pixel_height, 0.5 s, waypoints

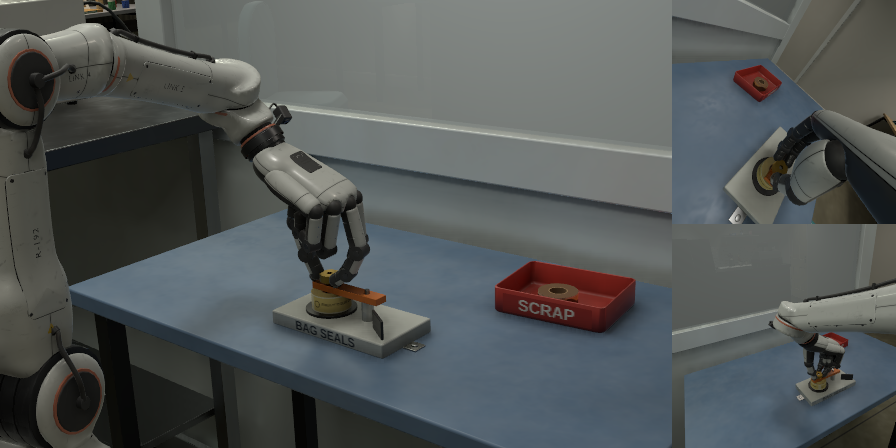R -36 486 1309, 1 100 1, 87 0 -49, 18, tips 22 46 176, 34 86 178, 9 86 177, -15 61 79, -31 59 72. Base. Camera 569, -2 30 95, 100 5 0

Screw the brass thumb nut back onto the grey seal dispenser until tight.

R328268084499618501485t502525491i497488496m499488495r500500500l501500500 B500500500
